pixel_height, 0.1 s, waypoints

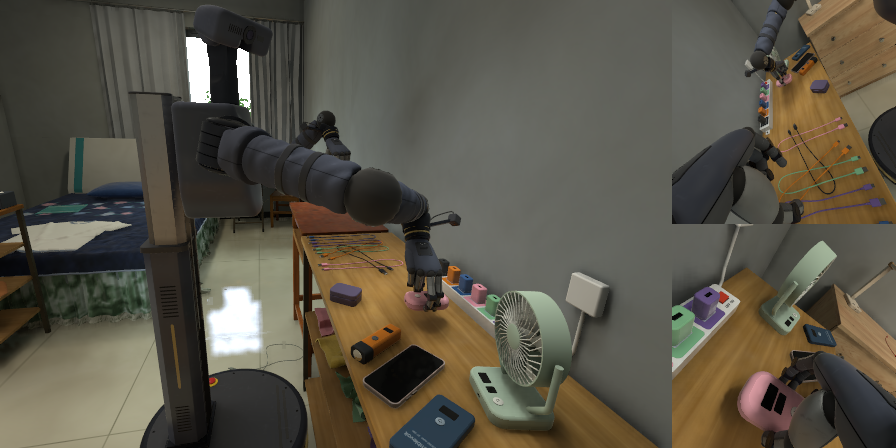R 220 377 701, -1 100 0, 10 1 -100, 54, tips 15 10 124, 24 79 125, 6 79 125, -10 43 56, -22 42 51. L -1 169 1247, 0 100 0, -48 0 87, 28, tips 15 -17 124, 15 -76 125, 7 -43 74, -10 -40 66, -21 -39 60. Base. Camera 442, 1 28 96, 100 -3 0

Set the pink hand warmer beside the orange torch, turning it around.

R422297068501483500485t503534493i499482497m500483496r500499501l500500500 L333174273500500499499t500500500i500500500m500500500r500500499l500500500 B500500500
